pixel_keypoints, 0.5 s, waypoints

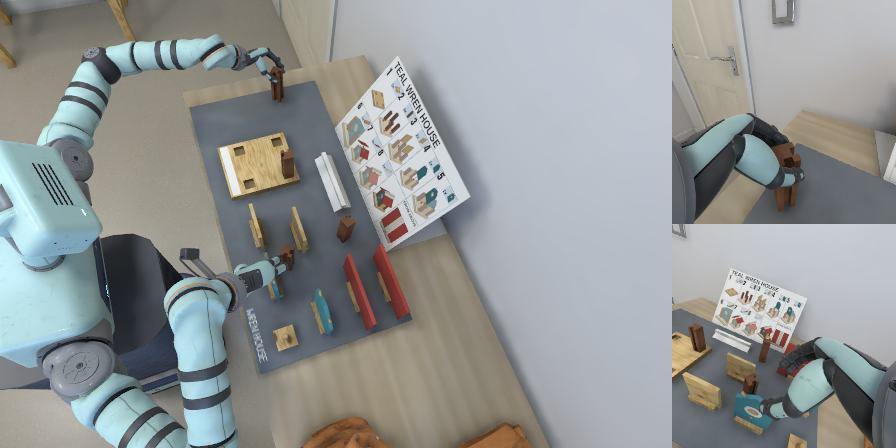R -151 80 784, -19 -7 98, 96 -21 17, 48, tips 13 9 104, 18 70 105, 4 70 105. L -166 -431 1164, 60 50 62, -33 87 -38, 24, tips 13 -18 105, 18 -54 106, 4 -56 105. Base. Camera 1044, 9 -38 -92

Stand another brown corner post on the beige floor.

R422578500405565501438554499t500500500i500500500m500500499 L413223469439285470444275466t501491498i500506498m500502500 B500500500
